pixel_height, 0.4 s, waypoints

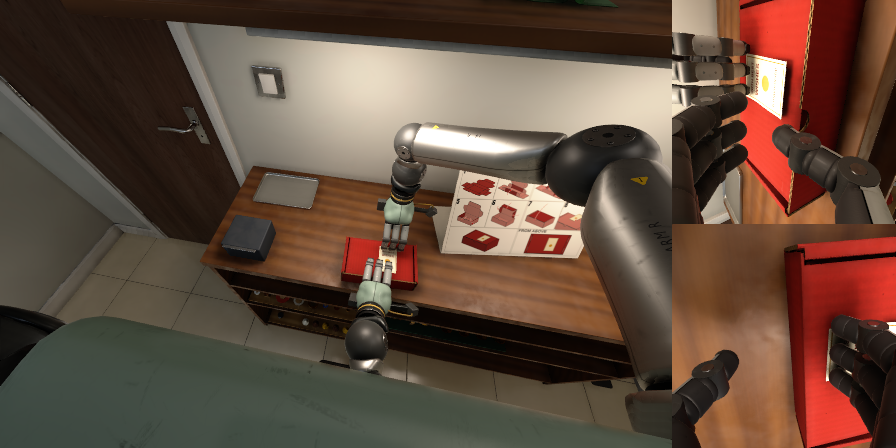R 166 636 404, -1 99 -15, -15 -15 -98, 69, tips 0 -44 145, 23 43 146, 0 43 147, -23 43 147. L 109 627 266, 23 58 78, -9 81 -57, 19, tips 0 1 141, 23 -35 147, 0 -36 146, -23 -36 147. Base. Head 11 55. Camera 707, 0 82 57, 100 0 0

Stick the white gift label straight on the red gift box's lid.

R391233073504500497499t500500500i500500500m500500500r500496502 L361283051497496505499t500499500i500500500m500500500r500500500 B500500500 E499499
